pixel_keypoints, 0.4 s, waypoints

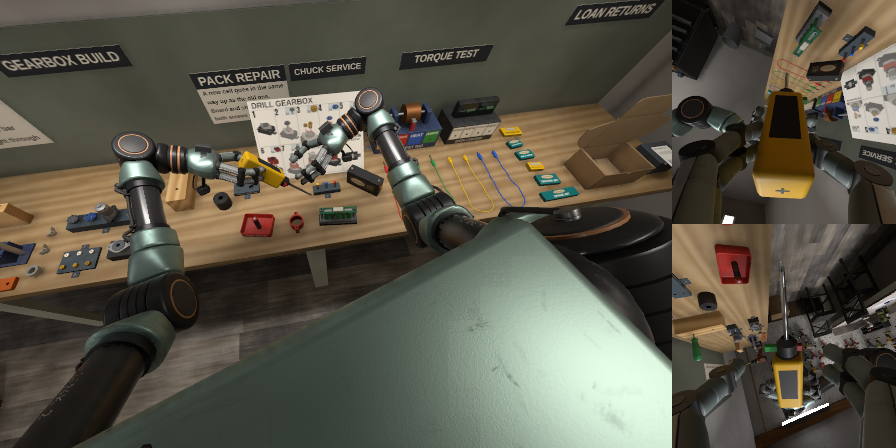R -99 -151 657, -79 59 19, 34 66 -67, 78, tips 0 -48 145, 12 47 147, -12 47 147. L -196 -138 612, 88 0 47, -36 -64 68, 36, tips 0 27 145, 12 -26 146, -12 -26 146. Base. Camera 819, 0 -49 -87

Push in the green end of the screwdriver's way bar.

R482388510445418512452447512t500501500i500499499m500499499 L366407498419410490421422507t500473489i500521493m500522492 B500500500
